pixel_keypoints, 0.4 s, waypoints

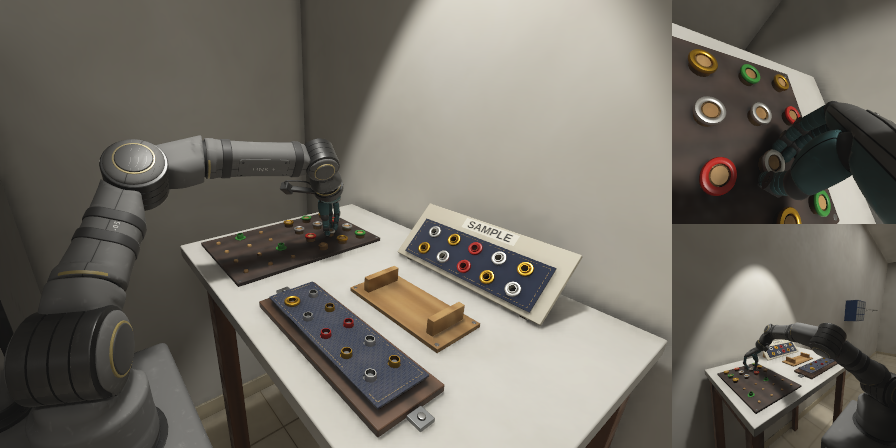R -15 11 880, 1 93 38, 25 -37 90, 22, tips 13 21 105, 17 56 105, 4 55 105. Base. Camera 359, 0 -93 -38

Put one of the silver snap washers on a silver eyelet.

R492427496491504504494498487t500509498i500493499m500497499 B500500500
